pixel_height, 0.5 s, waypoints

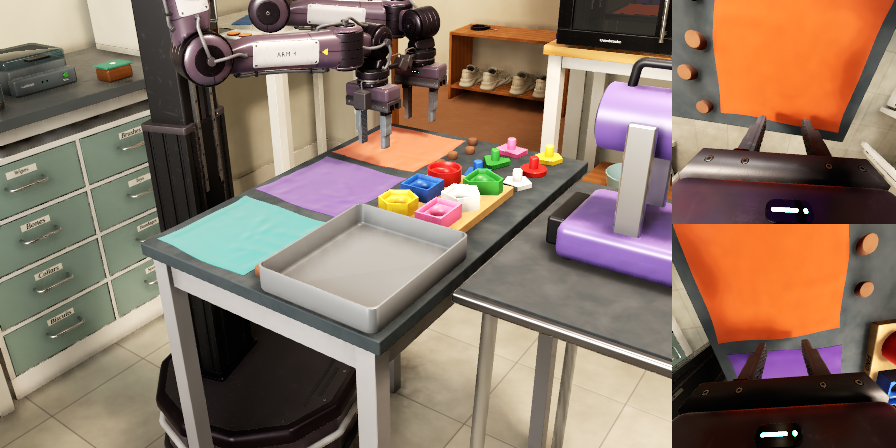R 56 515 1410, 0 100 -1, 74 0 -67, 50. L 170 517 1571, 0 100 0, -84 0 54, 50. Base. Camera 570, -2 45 89, 100 5 0

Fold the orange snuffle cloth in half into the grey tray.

R377136050501493500501 L419115050500511500501 B500500500
